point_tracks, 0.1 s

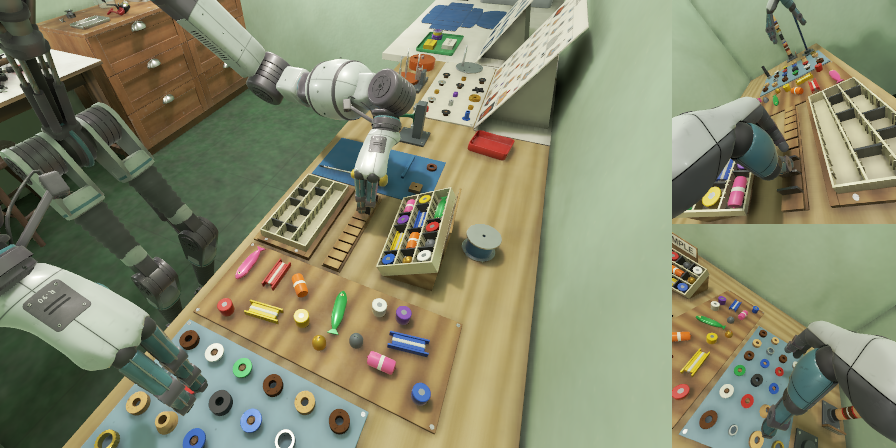R -233 169 415, 3 69 73, 89 31 -33, 119, tips 21 -14 152, 30 130 154, 6 130 155. L 67 -50 793, -5 78 62, 21 -60 77, 2, tips 21 -42 154, 24 -74 155, 9 -54 93. Base. Camera 582, -3 -69 -73
0: (92.5, 312.3, 0.328)
1: (109.0, 336.2, 0.438)
2: (188.4, 386.6, 0.392)
3: (0.021, -0.014, 0.152)
4: (0.030, 0.130, 0.154)
5: (0.006, 0.130, 0.155)
10: (369.1, 155.9, 0.719)
11: (363.9, 199.4, 0.802)
12: (362.6, 204.5, 0.785)
13: (0.021, -0.042, 0.154)
14: (0.024, -0.074, 0.155)
15: (0.009, -0.054, 0.093)
base: (0.000, 0.000, 0.000)

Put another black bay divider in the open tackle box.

0: (92.5, 312.3, 0.328)
1: (109.1, 336.2, 0.438)
2: (188.5, 386.5, 0.392)
10: (368.9, 158.0, 0.723)
11: (363.9, 201.1, 0.806)
12: (362.6, 206.1, 0.789)
14: (0.025, -0.074, 0.155)
15: (0.009, -0.055, 0.093)
